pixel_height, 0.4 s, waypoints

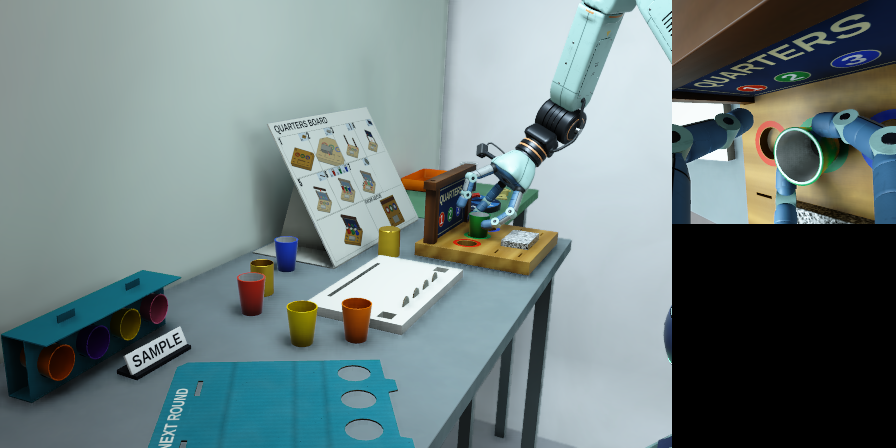R 280 322 1265, -67 72 -18, 70 69 18, 51, tips 0 -35 147, 27 17 145, -27 18 145. Base. Camera 398, 0 26 96, 100 -1 0

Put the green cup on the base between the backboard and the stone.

R474213075500499501503t500500500i502501501m498501501 B500500500
